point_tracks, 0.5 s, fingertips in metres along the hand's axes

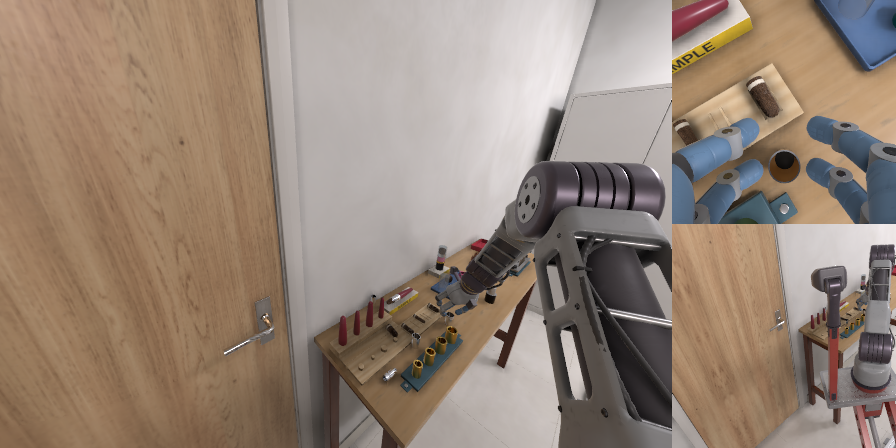R 408 301 808, -5 70 72, 99 -5 12, 35, tips 18 -26 146, 18 25 147, -18 25 147, -18 -25 147. Base. Camera 617, 0 -94 -34
0: (463.6, 290.5, 0.722)
1: (440.9, 307.2, 0.805)
2: (455.2, 305.8, 0.811)
3 thumb: (0.018, -0.026, 0.146)
4 index: (0.018, 0.025, 0.147)
5 middle: (-0.018, 0.025, 0.147)
6 ring: (-0.018, -0.025, 0.147)
base: (0.000, 0.000, 0.000)

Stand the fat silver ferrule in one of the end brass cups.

0: (462.2, 294.6, 0.729)
1: (442.1, 310.4, 0.813)
2: (451.9, 309.5, 0.817)
3 thumb: (0.018, -0.019, 0.146)
4 index: (0.018, 0.017, 0.146)
5 middle: (-0.018, 0.017, 0.146)
6 ring: (-0.018, -0.017, 0.146)
